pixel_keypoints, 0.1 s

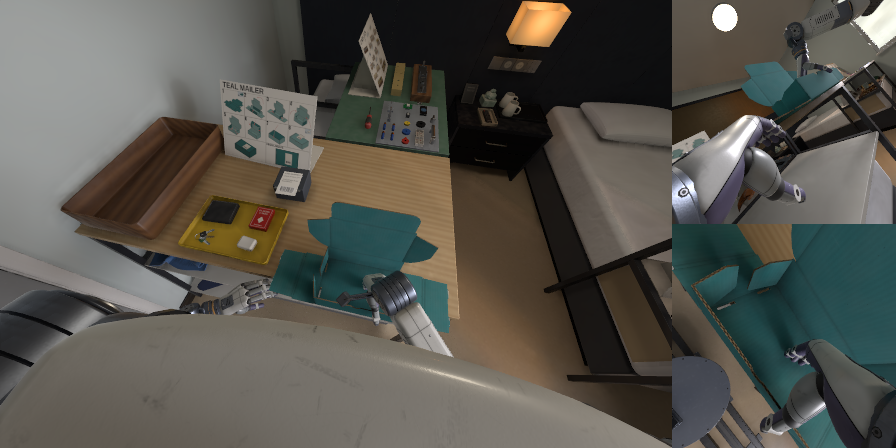R 104 232 666, 7 79 62, -11 -61 79, 96, tips 15 -8 123, 21 106 124, 4 106 125, -13 107 122, -28 104 102. L -232 252 764, 70 10 71, -60 62 50, 82, tips 15 2 125, 21 -96 126, 4 -95 126, -13 -96 122, -28 -97 106. Base. Head 11 57. Camera 1602, 0 -54 -84

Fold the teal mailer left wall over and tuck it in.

R534579527539647511529598516t500501500i500500500m504515498r500500500l500500501 L396617503425621505439598499t500499500i500501500m500500500r500500500l501500500 B500500500
